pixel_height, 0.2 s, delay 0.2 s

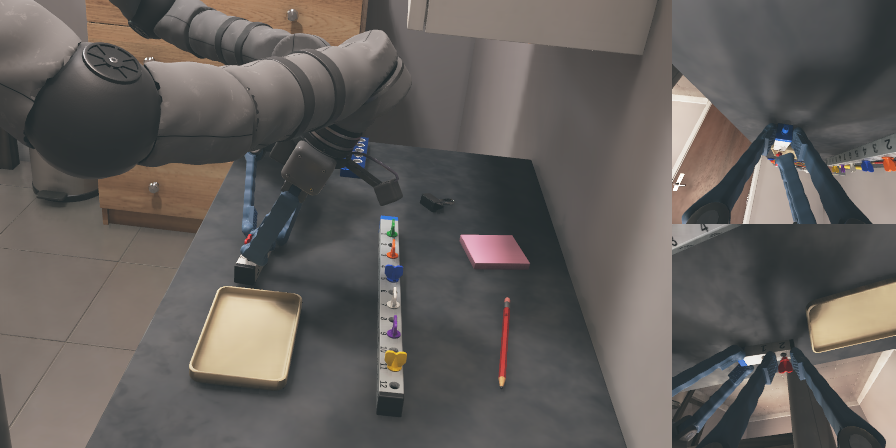R -53 476 816, -42 91 8, -19 0 -98, 21. L -52 501 896, -14 71 -70, 98 0 -19, 24. Camera 525, 4 47 88, 100 -8 0

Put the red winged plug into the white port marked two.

R260246045500500500497 L265230023500500500476
